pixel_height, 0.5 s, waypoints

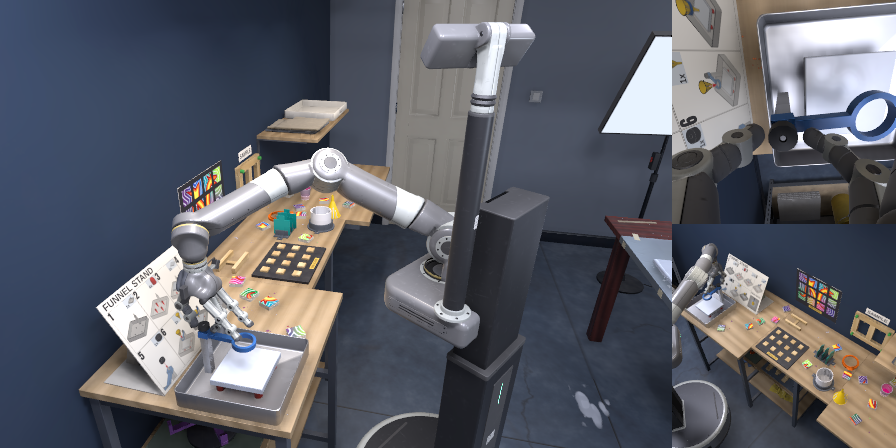R -353 777 999, 0 100 0, 94 0 -34, 41, tips 0 -33 176, 30 124 157, 0 31 178, -30 124 157. Base. Camera 951, 0 43 90, 100 -1 0

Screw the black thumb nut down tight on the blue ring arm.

R202322173500490500490t500505500i500500500m500495500r500500500 B500500500
